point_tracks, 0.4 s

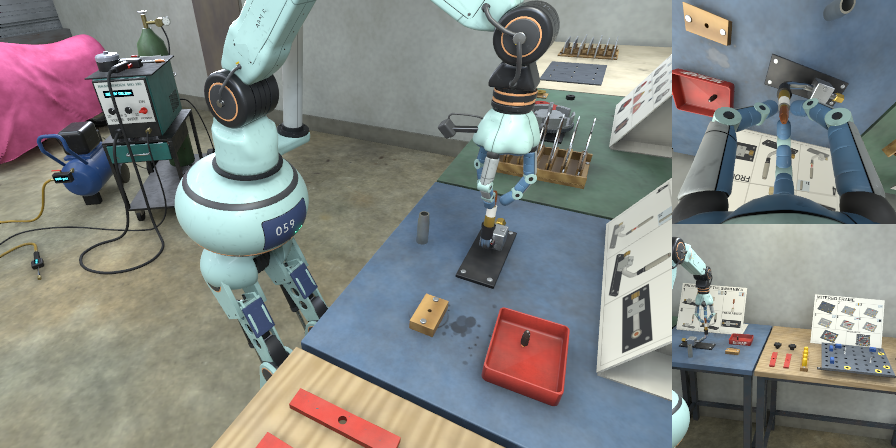R 265 -46 693, 4 84 54, 67 -43 61, 17, tips 0 -17 146, 14 9 146, -14 8 146. Base. Camera 518, -4 -83 -55
0: (507.1, 126.2, 0.627)
1: (488.6, 199.8, 0.681)
2: (498.4, 191.2, 0.704)
3: (0.000, -0.017, 0.146)
4: (0.014, 0.009, 0.146)
5: (-0.014, 0.008, 0.146)
base: (0.000, 0.000, 0.000)

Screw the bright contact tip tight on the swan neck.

0: (506.8, 126.3, 0.627)
1: (489.3, 200.1, 0.681)
2: (497.6, 191.0, 0.705)
4: (0.014, 0.008, 0.146)
5: (-0.015, 0.008, 0.146)
